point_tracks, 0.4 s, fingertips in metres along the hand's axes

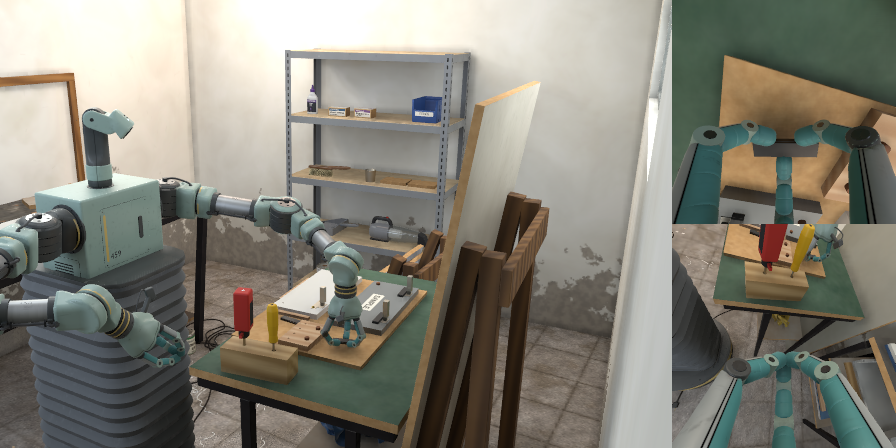R -352 281 1388, 52 49 69, 64 32 -70, 0, tips 0 -5 145, 5 7 148, -8 4 148. L 24 333 1753, -1 96 29, -94 9 -34, 25, tips 0 21 131, 17 -8 132, -18 -10 132. Base. Camera 859, 1 -96 -29
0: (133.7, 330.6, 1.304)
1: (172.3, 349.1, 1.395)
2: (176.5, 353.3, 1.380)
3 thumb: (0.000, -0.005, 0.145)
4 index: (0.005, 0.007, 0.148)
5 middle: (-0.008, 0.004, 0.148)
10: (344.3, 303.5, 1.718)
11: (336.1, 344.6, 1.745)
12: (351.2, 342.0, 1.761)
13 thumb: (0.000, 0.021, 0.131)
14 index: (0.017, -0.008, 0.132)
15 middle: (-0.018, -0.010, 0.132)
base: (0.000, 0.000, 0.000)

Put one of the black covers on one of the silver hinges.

0: (133.8, 330.5, 1.304)
1: (172.4, 349.1, 1.395)
2: (176.6, 353.3, 1.381)
4 index: (0.000, 0.002, 0.145)
5 middle: (-0.001, 0.003, 0.145)
10: (342.0, 280.0, 1.785)
11: (337.1, 320.1, 1.812)
12: (345.7, 317.6, 1.828)
13 thumb: (0.000, 0.020, 0.131)
14 index: (0.013, -0.008, 0.130)
15 middle: (-0.014, -0.008, 0.130)
